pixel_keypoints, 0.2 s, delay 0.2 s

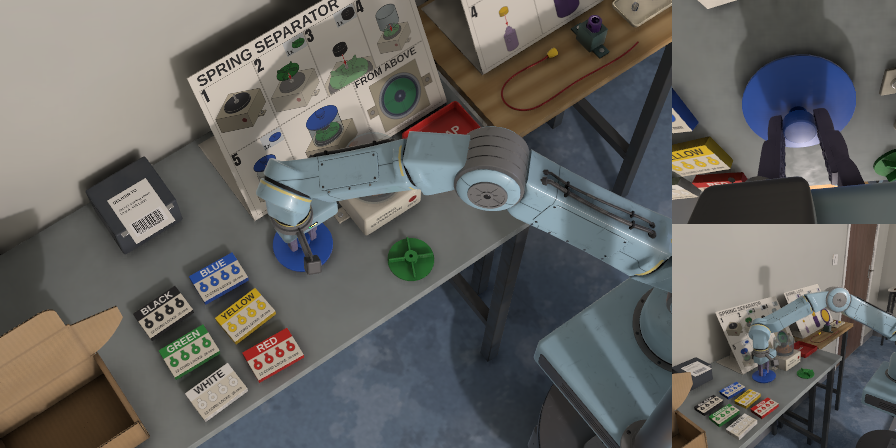R -69 31 1907, 3 47 88, 82 -52 24, 26. Camera 2521, -4 -45 -89

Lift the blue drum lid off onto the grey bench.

R455476501445539500474513501
